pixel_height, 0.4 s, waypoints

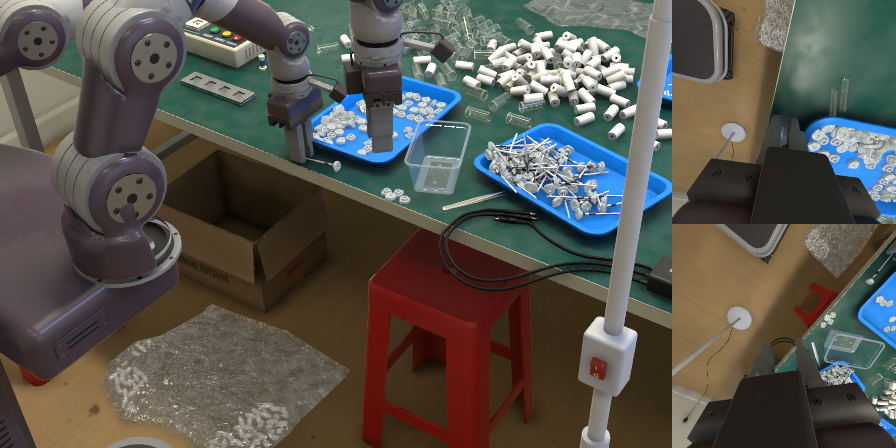R 15 700 1114, -2 100 -2, -13 2 99, 32. L -121 887 1375, 2 100 -2, 57 0 82, 13. Camera 900, -4 61 79, 100 7 0

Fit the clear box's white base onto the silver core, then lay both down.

R379135200 L299145025500500500499
